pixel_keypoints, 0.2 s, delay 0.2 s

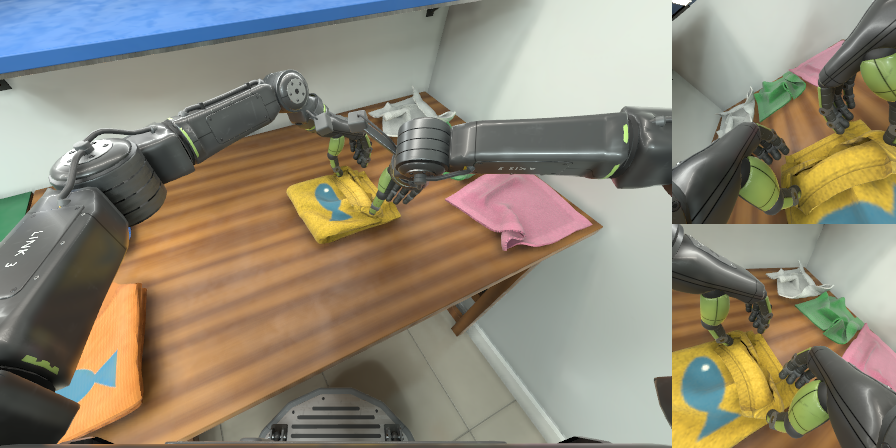R 91 -48 587, -31 60 74, 49 -57 66, 45, tips 15 16 124, 21 77 125, 4 77 126, -12 77 122, -28 79 110. L 34 -131 653, 13 68 72, -86 43 -25, 45, tips 15 -17 124, 21 -77 125, 4 -77 125, -13 -77 122, -27 -79 109. Base. Head 0 52. Camera 487, 0 -62 -78

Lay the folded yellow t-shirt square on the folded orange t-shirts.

R573388475537473475550445483t500500500m499500500r500500500l500500500 L508329481503414485524399482t500500500i499500499r500500500l500500500 B500500500 E501500
